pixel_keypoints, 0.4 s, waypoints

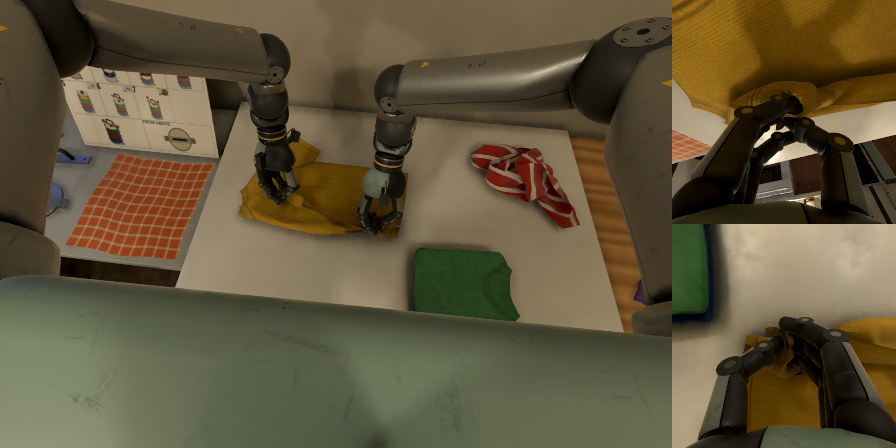R 96 0 695, -7 80 59, -99 -11 3, 3, tips 0 -8 142, 23 4 144, 0 13 147, -23 6 144. L -137 -74 722, -3 72 70, 86 38 -35, 0, tips 0 8 141, 23 11 140, 0 -7 149, -23 14 139. Base. Head 6 64. Camera 1495, 0 -43 -90

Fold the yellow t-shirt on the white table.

R550435439544501459537501459t500508496i500500499m500492497r500499499 L430391418442459438434455436t500485491i500499500m500521490r500501500 B500500500 E498498
